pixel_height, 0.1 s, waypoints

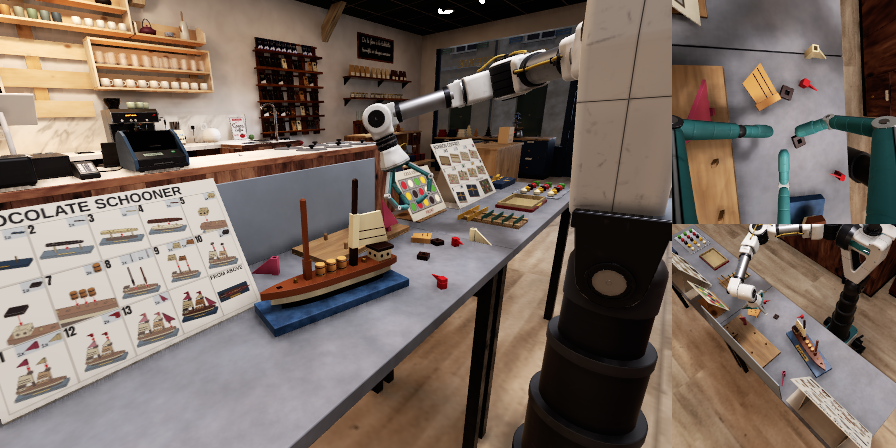R 223 273 971, 37 93 -7, 20 -15 -97, 32, tips 0 -22 168, 20 11 168, -19 11 168. Base. Camera 386, -1 30 95, 100 3 0

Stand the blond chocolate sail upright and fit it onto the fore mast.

R417217082501501498497t500502499i498499499m502499499 B500500500
